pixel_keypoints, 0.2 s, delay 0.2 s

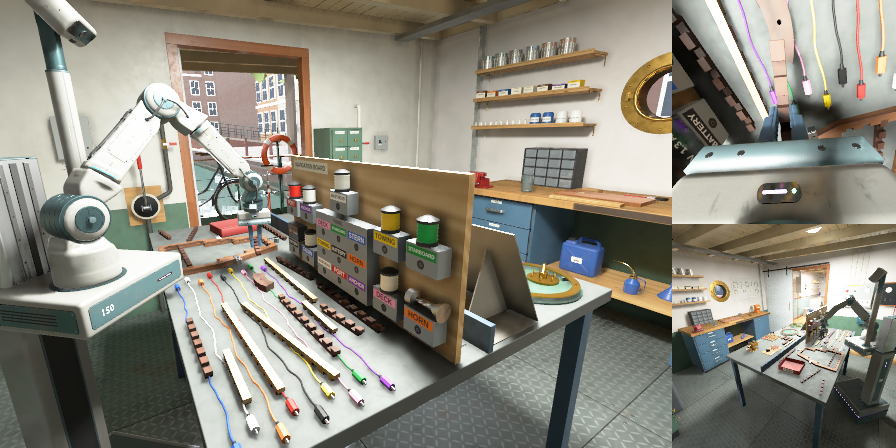R -288 70 1241, 2 97 25, -95 9 -30, 15. Base. Camera 1348, -2 -97 -25

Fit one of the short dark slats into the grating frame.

R417479500423526498417528502 B539504616
